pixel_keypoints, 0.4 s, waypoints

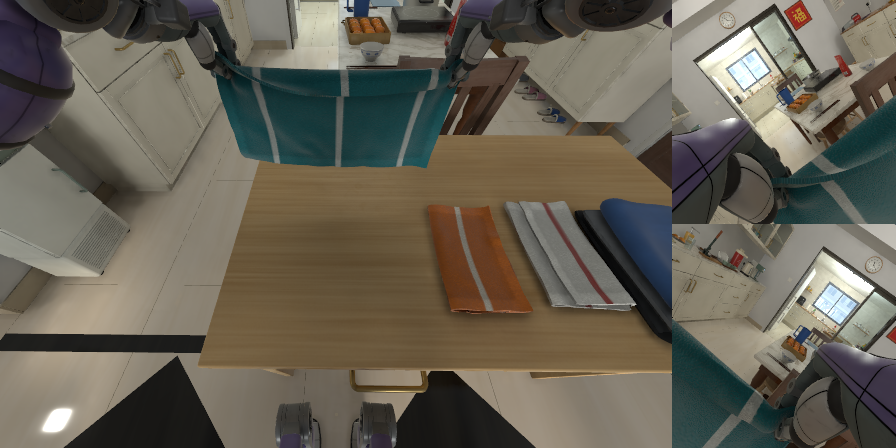R 187 -242 383, -5 27 96, -16 -95 26, 0, tips 10 41 124, 22 49 125, 4 54 126, -13 47 122. L -176 -245 384, 6 27 96, -17 95 -25, 0, tips 12 -51 119, 22 -56 125, 4 -60 126, -12 -51 122. Base. Head 0 54. Camera 1214, 0 -58 -81

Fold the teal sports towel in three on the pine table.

R667146500615288498610270501t511544473i495474486m501484491r500500500 L339145503390286502393271502t509474483i498525488m501515493r500500500 B500500500
